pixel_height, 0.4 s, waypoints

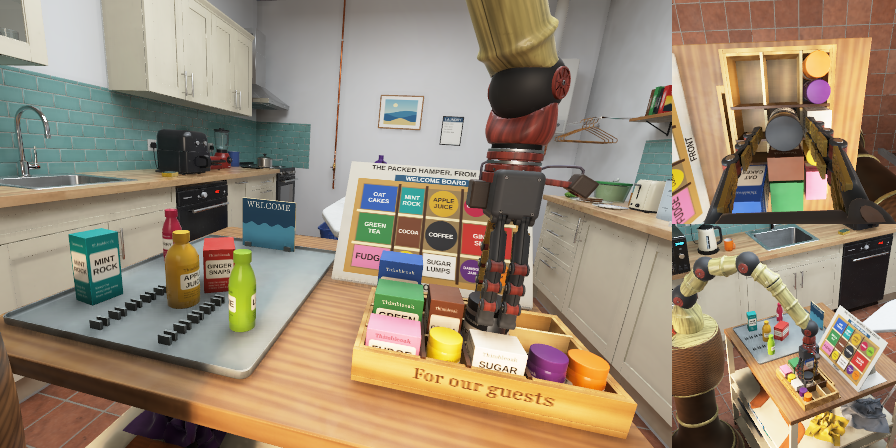R 227 187 412, 1 100 -1, -22 -1 -98, 70. Base. Camera 288, 1 22 97, 100 -7 0

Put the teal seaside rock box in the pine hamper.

R479269141500501500500 B500500500
